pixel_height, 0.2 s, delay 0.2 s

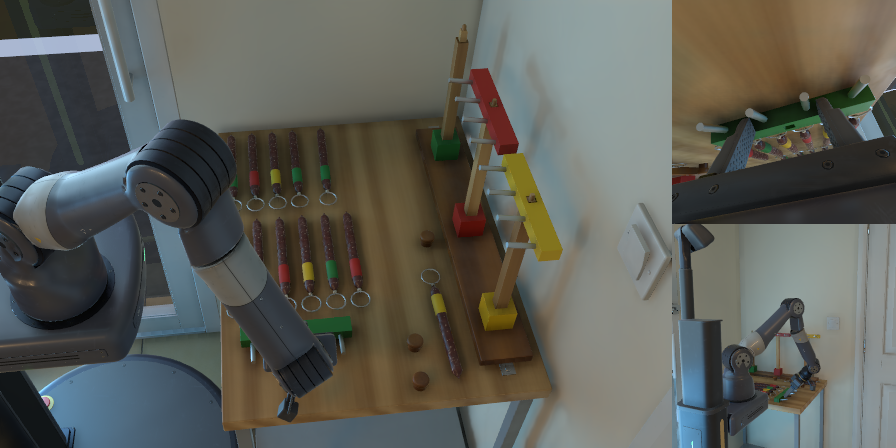R -57 1052 656, -8 77 64, -99 -1 -11, 70. Base. Camera 1078, 1 75 66, 100 -1 0

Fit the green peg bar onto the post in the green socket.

R297345019500500499500
